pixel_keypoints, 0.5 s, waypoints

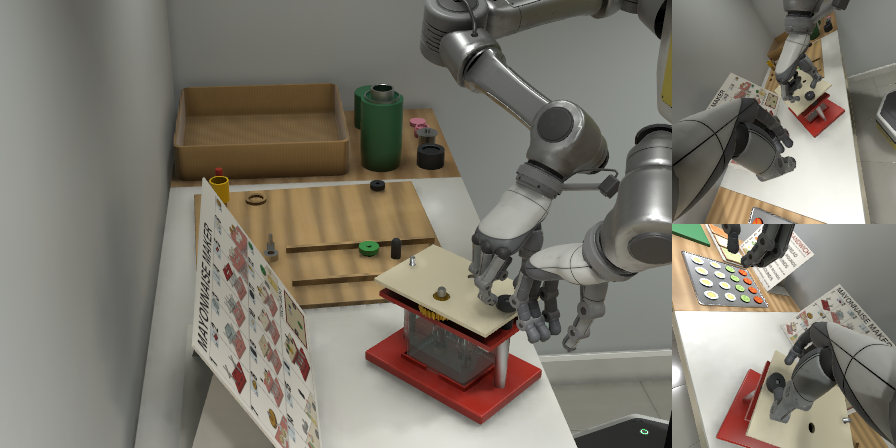R 231 97 1362, -2 87 48, -76 30 -58, 24, tips 15 22 122, 17 79 124, 7 47 80, -11 43 71. L 261 126 1162, 0 87 49, 60 39 -70, 14, tips 16 -35 134, 25 -66 135, 6 -66 135, -11 -66 131. Base. Camera 925, 0 -87 -49

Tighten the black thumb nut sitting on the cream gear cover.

R671482509668587510659607506t500500500i499501500m500500499r500501500 L734527500735671499710649501t500500500i500500500m500500500r500500500 B500500500
